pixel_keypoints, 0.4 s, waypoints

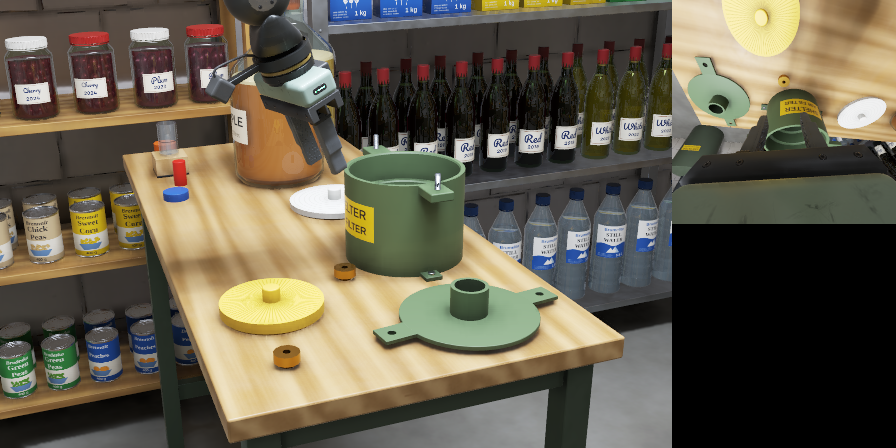R -15 -82 1039, 33 80 51, -57 -27 78, 46. Camera 462, -2 -94 -35

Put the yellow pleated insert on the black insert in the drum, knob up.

R358383430421516433399491439
